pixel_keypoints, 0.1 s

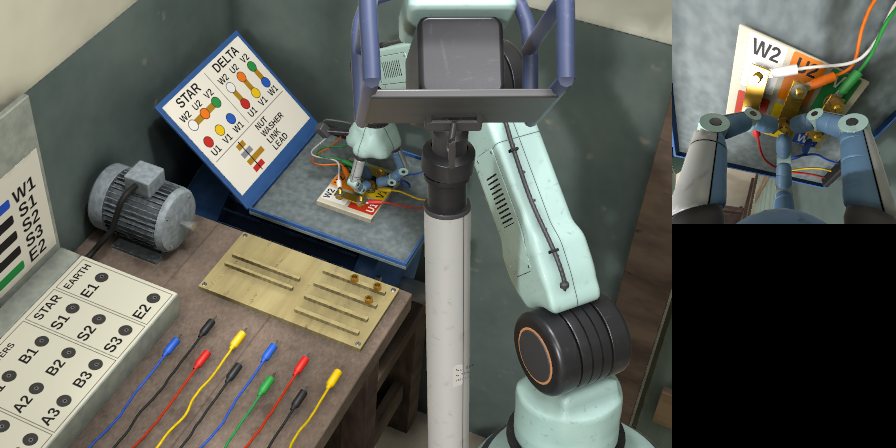R 64 -72 2030, -2 73 68, 58 -54 60, 16, tips 0 -16 132, 14 8 132, -14 8 132. Base. Camera 1344, 2 -74 -67

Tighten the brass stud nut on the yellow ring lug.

R537361500532447500535432500t500500500i500500500m500500500
